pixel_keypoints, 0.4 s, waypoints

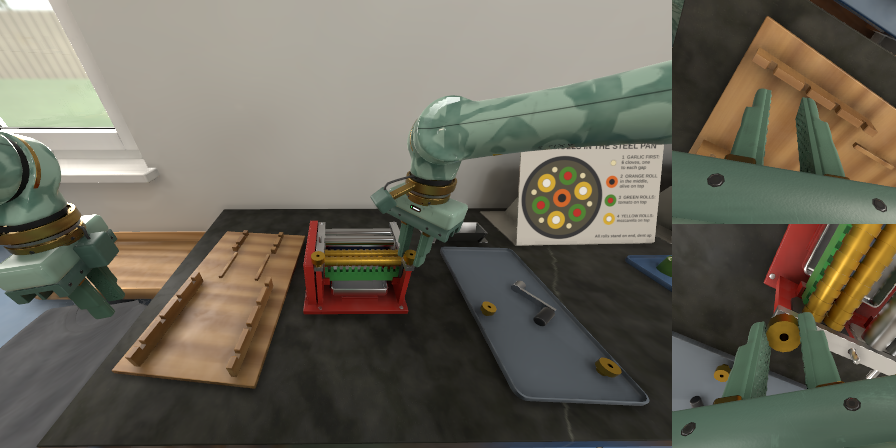R 139 56 412, 0 82 57, -64 -44 64, 23. L -345 117 338, -1 83 56, -27 -54 80, 22. Base. Head -1 34. Camera 1348, 0 -83 -56

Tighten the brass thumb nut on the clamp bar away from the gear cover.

R589456500580550508567535497 L218520502 B500500500
